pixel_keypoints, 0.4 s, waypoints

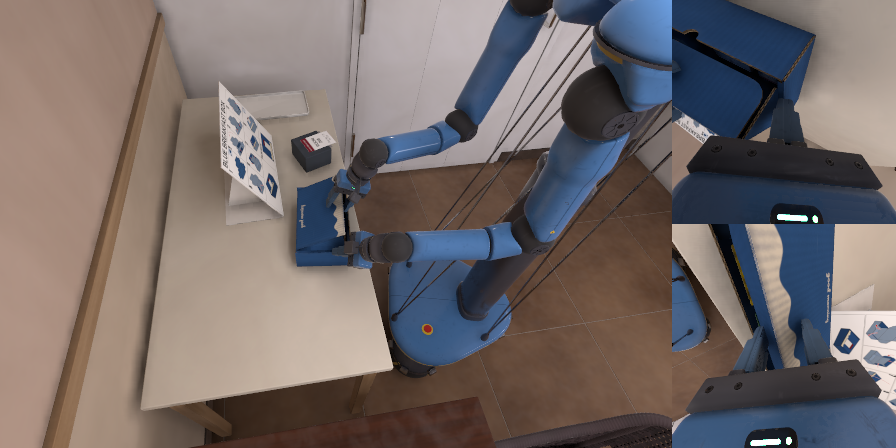R 5 -61 1120, -41 56 72, -91 -21 -36, 48. L 6 81 1068, -64 11 76, -11 97 -23, 0. Base. Camera 1002, 3 -59 -80

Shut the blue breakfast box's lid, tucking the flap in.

R524442524515482523493471514 L528539508500550507500535509 B500500500
